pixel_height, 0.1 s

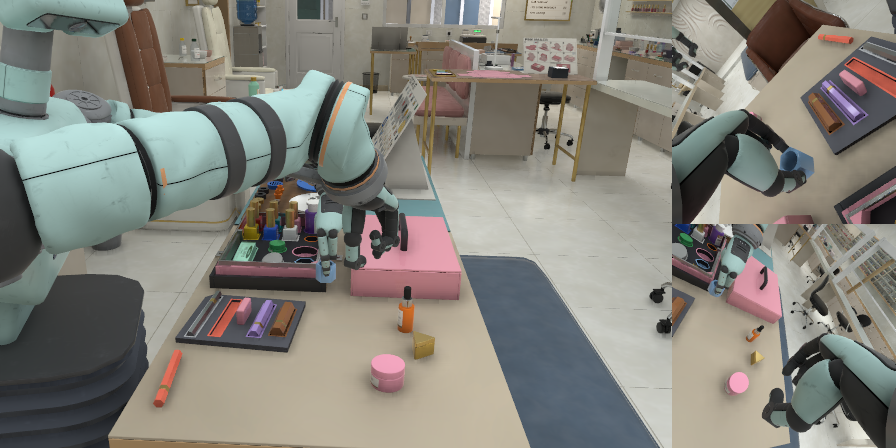R 43 275 604, 0 100 0, 61 0 79, 11, tips 14 23 90, 15 56 92, 5 37 62. L -9 394 862, 0 100 2, -4 -2 100, 11, tips 13 -21 104, 13 -56 105, 4 -34 54. Base. Camera 466, 1 35 94, 100 -2 0

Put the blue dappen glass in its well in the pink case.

R369263192500500500499t500499500i500500500m500500500 L317245086504503502489t501487497i502513497m500500500 B500500500
